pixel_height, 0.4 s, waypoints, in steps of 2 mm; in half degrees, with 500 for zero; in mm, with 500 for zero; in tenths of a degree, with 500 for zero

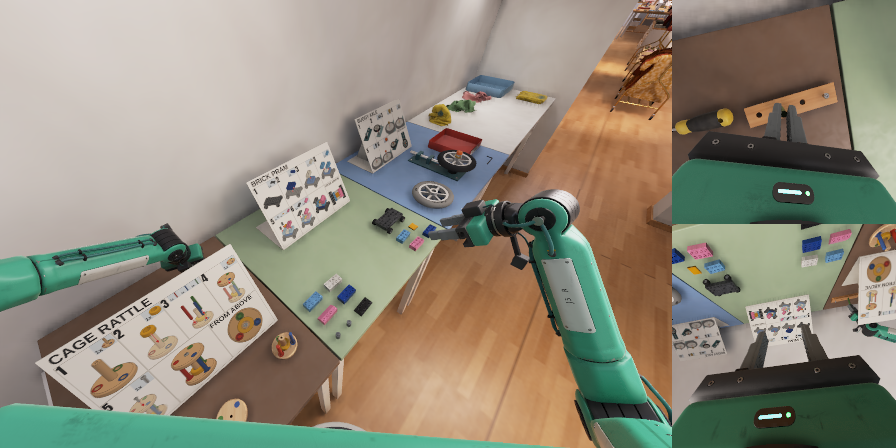R 252 436 417, -54 69 48, -67 -1 -74, 50. L -494 723 512, -15 93 34, 91 0 41, 9. Base. Camera 1604, 0 71 70, 100 0 0

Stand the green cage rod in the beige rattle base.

R439228584500500500500 L191262449500500500491 B500500500
